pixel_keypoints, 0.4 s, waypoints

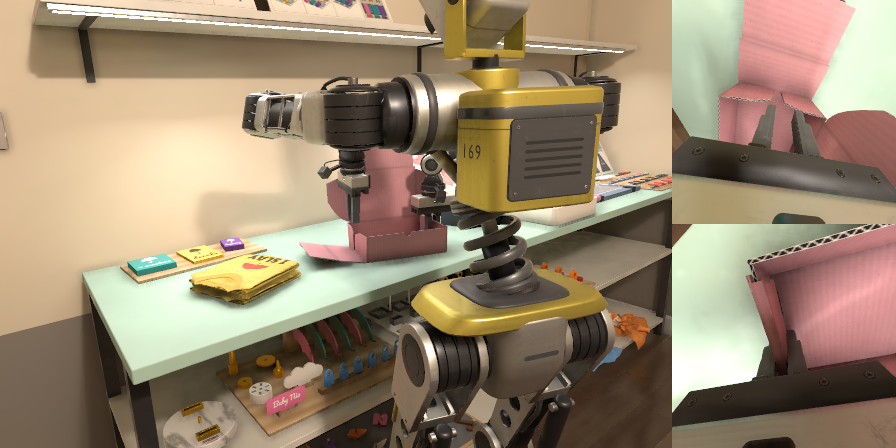R 274 36 1293, 4 97 25, -96 11 -25, 9. L 47 -19 1220, 3 95 30, -31 -28 91, 23. Base. Camera 387, -4 -97 -24

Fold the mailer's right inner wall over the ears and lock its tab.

R595462503601522503588525501 L500417494502482485508485495 B500500500
